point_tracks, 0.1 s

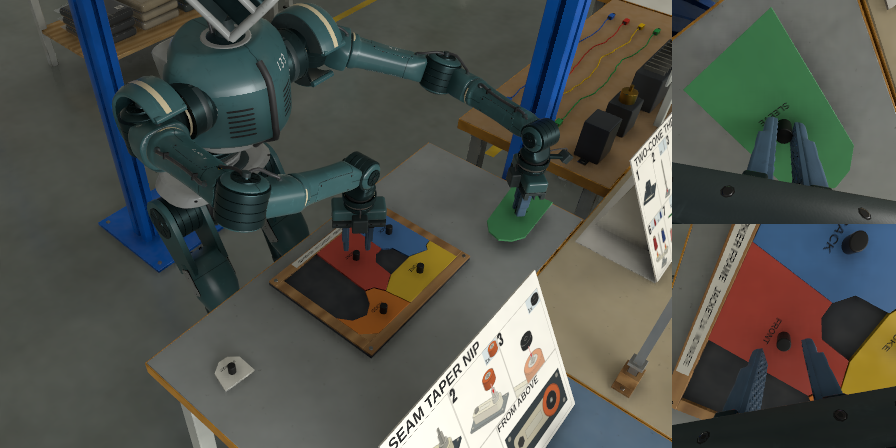R 45 44 1406, -1 71 71, 100 -3 5, 36. L 429 -38 1510, -2 72 70, 9 69 -71, 15. Base. Camera 1072, 2 -72 -70
0: (357.9, 202.8, 1.321)
1: (343.1, 243.4, 1.405)
2: (368.7, 242.6, 1.407)
10: (530.0, 166.7, 1.426)
11: (520.6, 211.8, 1.498)
12: (516.3, 201.7, 1.522)
base: (0.000, 0.000, 0.000)

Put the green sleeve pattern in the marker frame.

0: (358.0, 201.0, 1.318)
1: (343.0, 241.9, 1.402)
2: (368.7, 241.1, 1.404)
10: (530.6, 164.7, 1.422)
11: (520.2, 207.8, 1.498)
12: (517.7, 202.0, 1.512)
